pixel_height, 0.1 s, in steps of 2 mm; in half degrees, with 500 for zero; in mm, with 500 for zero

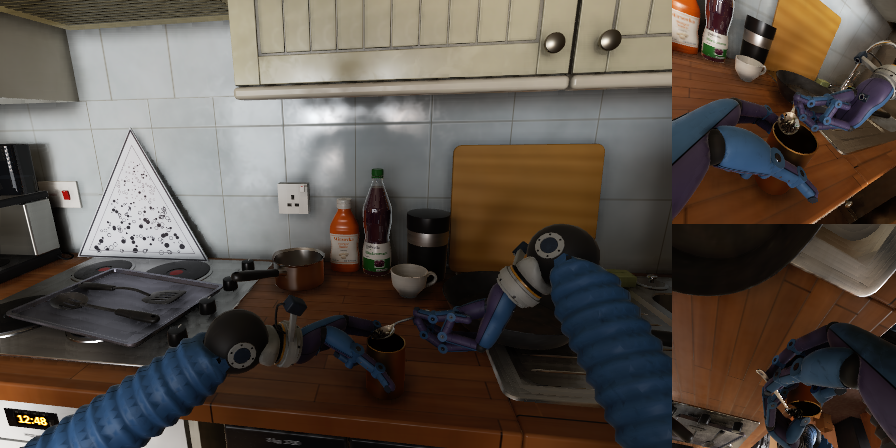R 141 326 573, -87 20 45, 9 97 -24, 0, tips 15 35 144, 24 48 142, 6 46 141, -9 36 58. L 75 365 500, 88 41 -26, -28 0 -96, 68, tips 15 2 143, 23 -79 142, 6 -82 142, -9 -36 58. Camera 1321, -1 27 96, 100 2 0

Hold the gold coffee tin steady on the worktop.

R422316498500500500500t501513499i498495498m500496498r500500500 L389364478500500500485t499493501i499504500m500507499r500500500
